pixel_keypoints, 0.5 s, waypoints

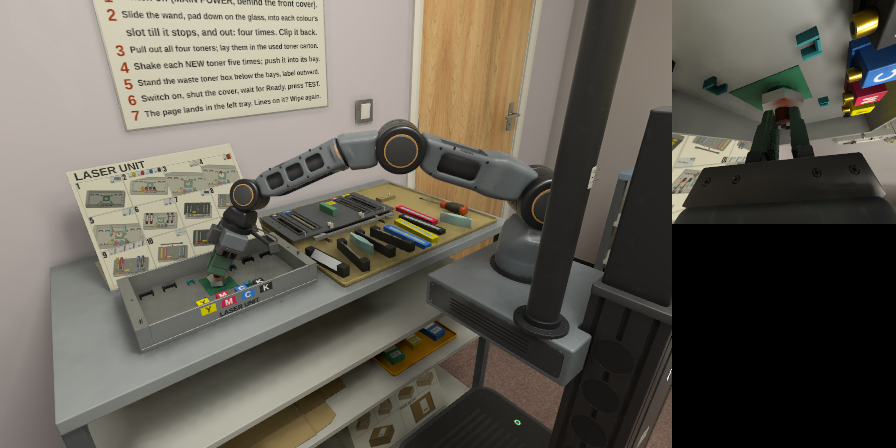R -274 100 880, -45 87 18, 36 37 -86, 16. Base. Camera 495, -4 -91 -40

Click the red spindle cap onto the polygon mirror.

R402503505380567497381573513 B500500500
